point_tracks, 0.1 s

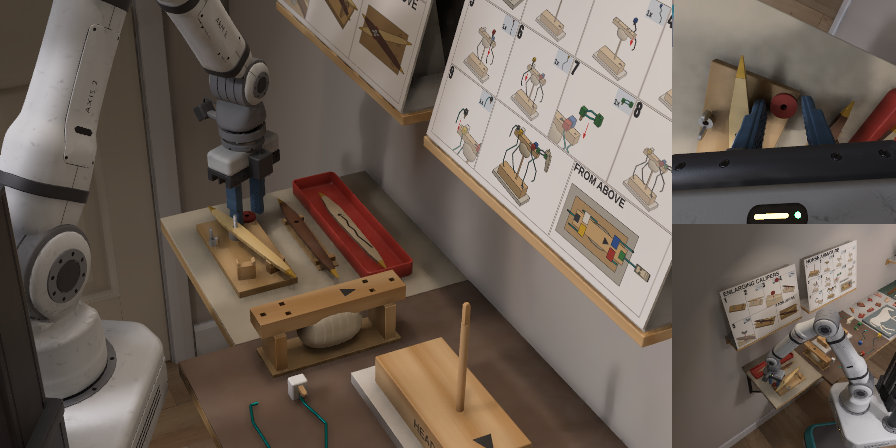R -138 -20 1733, 1 84 54, 63 -42 66, 36. Base. Camera 1802, -1 -84 -54
0: (242.2, 141.7, 1.668)
1: (233.6, 217.7, 1.715)
2: (258.2, 202.8, 1.751)
base: (0.000, 0.000, 0.000)

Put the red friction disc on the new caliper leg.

0: (242.1, 141.8, 1.668)
1: (241.5, 213.0, 1.726)
2: (250.4, 207.6, 1.739)
